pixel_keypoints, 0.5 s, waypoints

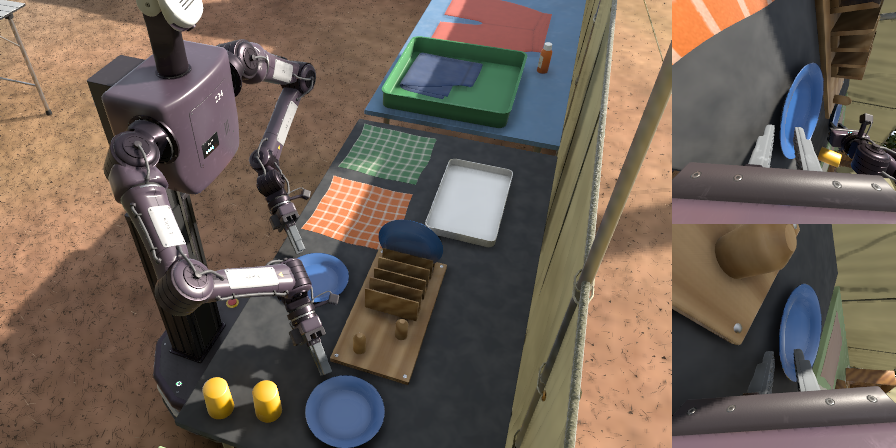R -27 343 1421, 39 90 -17, 22 -27 -94, 24. L -105 69 1713, 41 90 -16, 23 -27 -93, 24. Base. Camera 1267, -2 -72 -69

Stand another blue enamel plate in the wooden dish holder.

R474663493 L446478500 B500500500
